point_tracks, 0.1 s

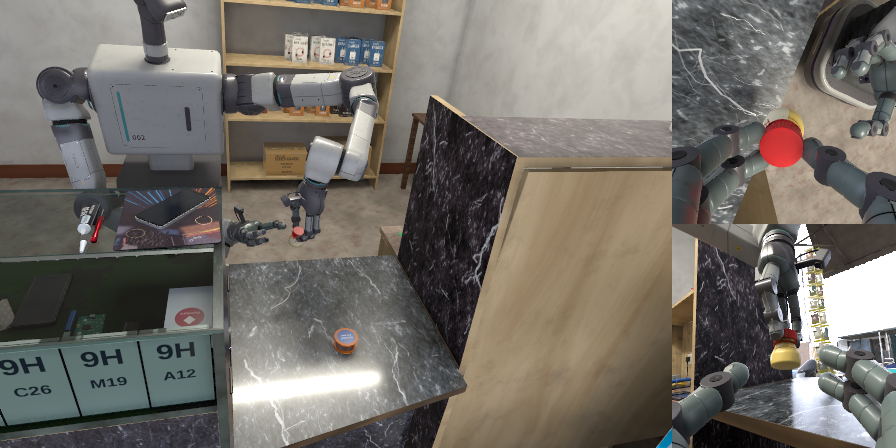R -177 20 1218, 73 -2 -68, -63 36 -69, 52, tips 0 -36 145, 12 34 146, -12 34 146. L -94 16 1145, -28 72 63, -50 -67 55, 23, tips 0 20 145, 12 -22 146, -12 -18 146. Camera 721, 9 -85 -51
0: (245.5, 230.7, 1.299)
1: (280.6, 225.3, 1.243)
2: (261.6, 235.1, 1.193)
3: (0.000, -0.036, 0.145)
4: (0.012, 0.034, 0.146)
5: (-0.012, 0.034, 0.146)
10: (310.3, 193.8, 1.069)
11: (295.2, 223.6, 1.156)
12: (302.7, 234.7, 1.133)
13: (0.000, 0.020, 0.145)
14: (0.012, -0.022, 0.146)
15: (-0.012, -0.018, 0.146)

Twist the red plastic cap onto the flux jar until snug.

0: (233.5, 227.7, 1.312)
1: (267.7, 222.1, 1.256)
2: (248.2, 231.8, 1.206)
4: (0.012, 0.035, 0.146)
10: (319.5, 202.1, 1.052)
11: (306.3, 235.6, 1.133)
12: (311.9, 242.4, 1.117)
13: (0.000, 0.011, 0.142)
14: (0.012, -0.011, 0.143)
15: (-0.012, -0.014, 0.145)
